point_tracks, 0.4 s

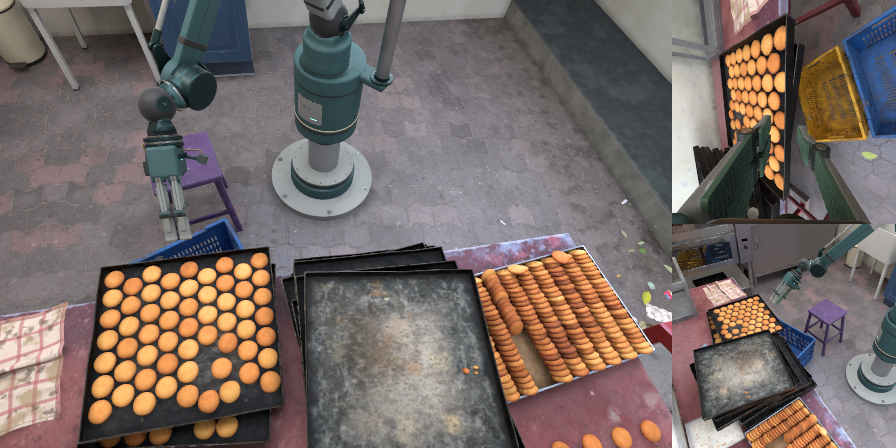R -402 11 992, 7 96 26, -17 -24 95, 45. Camera 991, 7 -51 -86
0: (170.5, 181.3, 0.961)
1: (176.2, 230.7, 0.961)
2: (181.6, 224.4, 1.023)

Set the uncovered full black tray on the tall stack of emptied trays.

0: (176.3, 197.9, 0.978)
1: (181.9, 246.5, 0.978)
2: (186.9, 239.3, 1.040)
